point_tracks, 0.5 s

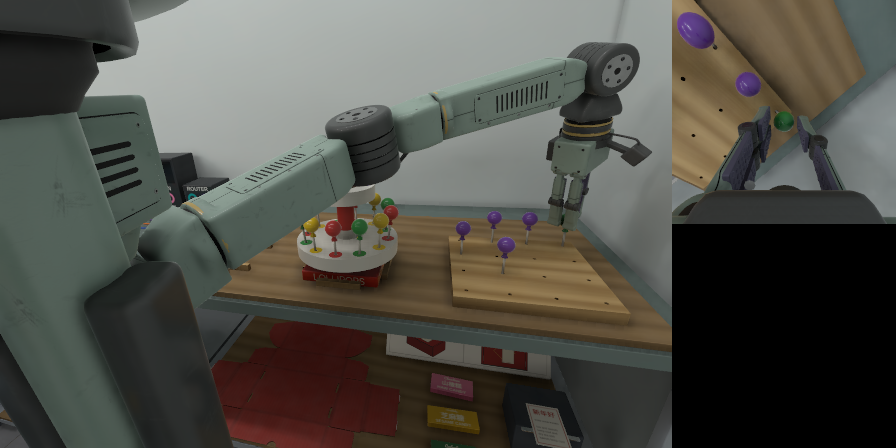R 428 -20 609, 19 84 51, 80 -43 42, 34. Base. Camera 335, -6 -92 -38
0: (580.7, 149.5, 0.549)
1: (560.8, 218.1, 0.598)
2: (575.7, 205.8, 0.621)
base: (0.000, 0.000, 0.000)

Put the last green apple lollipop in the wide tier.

0: (579.2, 148.7, 0.551)
1: (561.1, 215.6, 0.603)
2: (572.5, 206.3, 0.621)
